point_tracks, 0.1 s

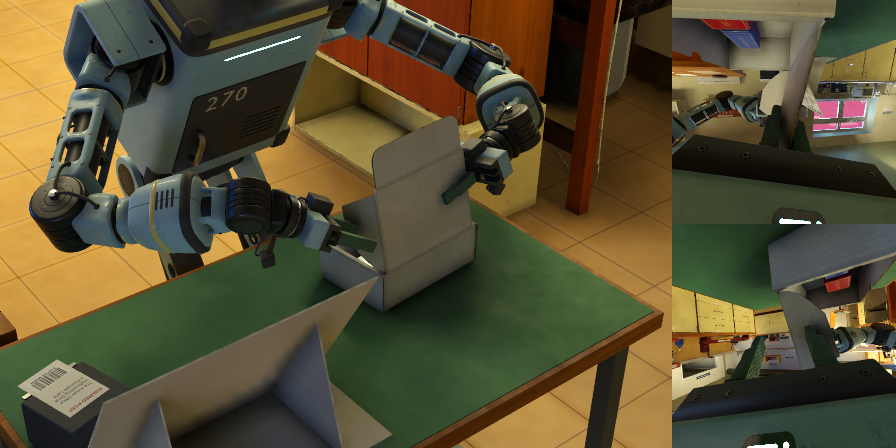R 39 21 1809, 83 23 51, -39 -39 83, 56. L 188 -50 1925, -68 59 -44, 65 20 -74, 11. Base. Camera 1145, 0 -84 -54
0: (296.3, 218.4, 1.748)
1: (368.6, 245.3, 1.777)
2: (349.4, 226.5, 1.840)
10: (486.1, 155.3, 1.978)
11: (449.7, 195.9, 1.914)
12: (437.0, 192.7, 1.937)
base: (0.000, 0.000, 0.000)

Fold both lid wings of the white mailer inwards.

0: (308.5, 223.4, 1.750)
1: (380.6, 240.3, 1.793)
2: (355.1, 223.7, 1.851)
10: (485.9, 155.6, 1.978)
11: (447.2, 195.6, 1.918)
12: (438.7, 193.5, 1.933)
